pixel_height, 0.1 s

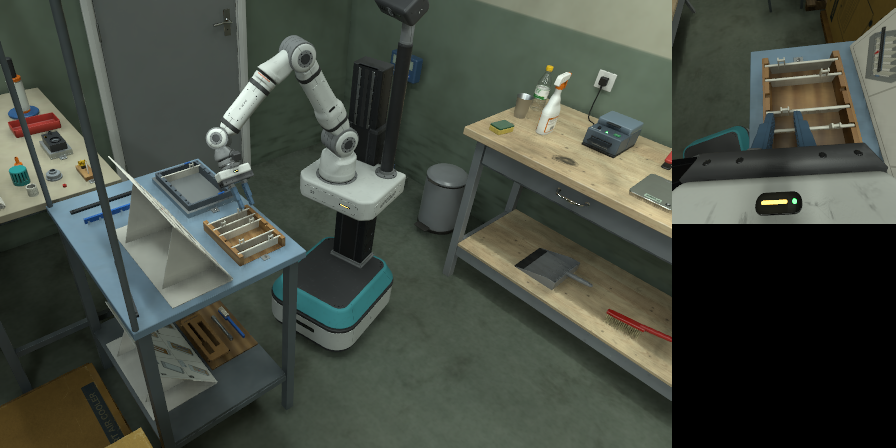R -223 980 1372, 43 75 -50, -76 0 -65, 27. Base. Camera 1071, 4 60 80, 100 -7 0

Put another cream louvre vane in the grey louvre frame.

R249211070500500500500 B500500500
